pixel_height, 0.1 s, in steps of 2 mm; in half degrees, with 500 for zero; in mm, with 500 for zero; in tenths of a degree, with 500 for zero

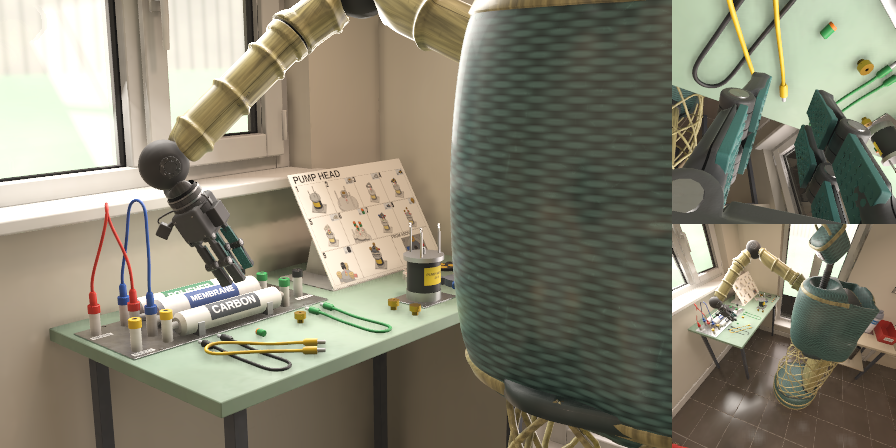R -196 369 1467, 45 86 22, 26 -37 89, 32. Base. Camera 1316, 0 19 98, 100 2 0

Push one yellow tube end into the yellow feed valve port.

R264284457475487471500 B500500500
